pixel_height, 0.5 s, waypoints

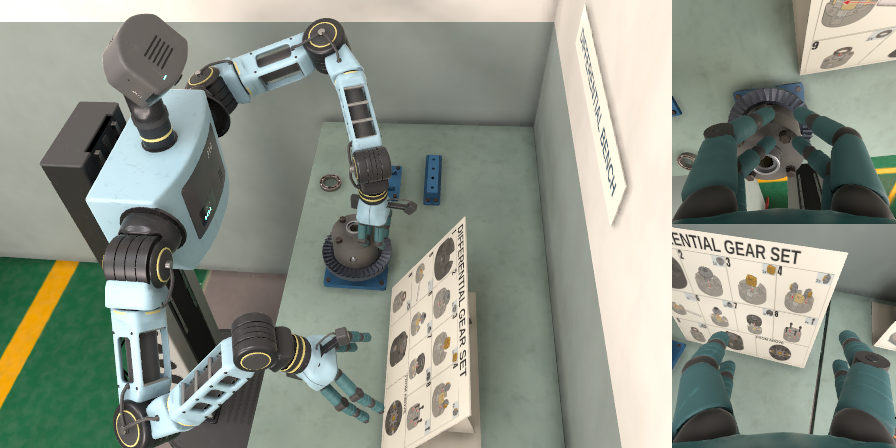R -35 963 506, 71 70 9, 12 0 -99, 112, tips 18 -66 131, 19 65 131, -19 65 132, -19 -66 131. L -2 1078 905, 0 100 0, -28 0 -96, 19, tips 19 17 131, 19 -17 131, -19 -17 131, -19 17 131. Base. Camera 1223, -6 75 66, 100 8 0

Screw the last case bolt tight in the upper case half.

R362374260500500500499t500500500i500500500m500500500r500500500 L371230143500355500489t500494500i500505500m500505500r500496500 B500500500
